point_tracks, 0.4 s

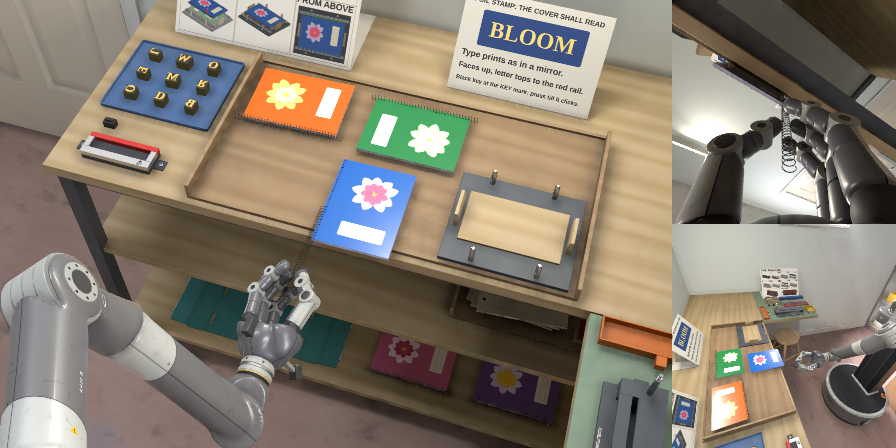R -75 101 1519, 31 -77 56, -83 7 56, 9, tips 0 -14 175, 30 8 177, 0 18 178, -30 8 177. Base. Camera 1303, -1 -59 -81
0: (269.7, 335.9, 1.452)
1: (299.7, 279.2, 1.511)
2: (286.9, 279.7, 1.527)
3: (0.000, -0.014, 0.175)
4: (0.030, 0.008, 0.177)
5: (0.000, 0.018, 0.178)
6: (-0.030, 0.008, 0.177)
base: (0.000, 0.000, 0.000)

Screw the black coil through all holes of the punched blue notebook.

0: (270.0, 335.2, 1.453)
1: (298.4, 280.9, 1.520)
2: (288.4, 276.1, 1.518)
3: (0.000, -0.007, 0.172)
4: (0.030, 0.006, 0.176)
5: (0.000, 0.011, 0.176)
6: (-0.030, 0.007, 0.176)
